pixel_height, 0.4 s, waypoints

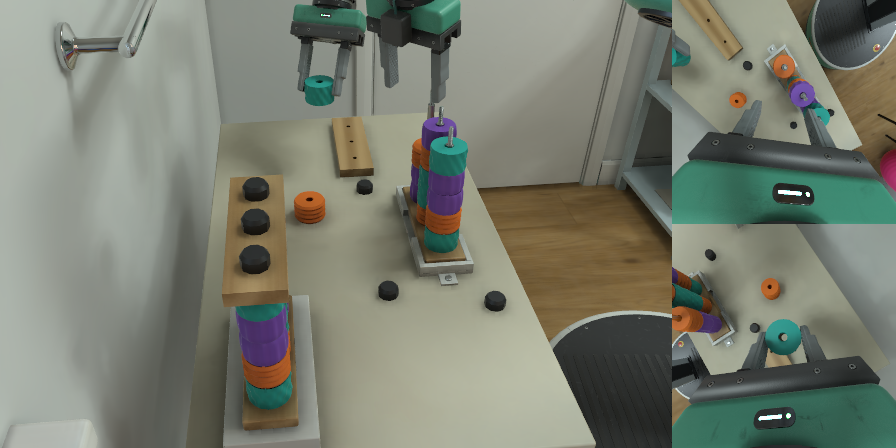R -33 460 997, -17 85 -50, -95 -1 31, 47. L 98 378 821, 9 99 11, 76 0 -64, 64. Base. Camera 616, -1 59 80, 100 2 0

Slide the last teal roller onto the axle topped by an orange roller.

R394067223500488499491 L330153122525500478500 B500500500
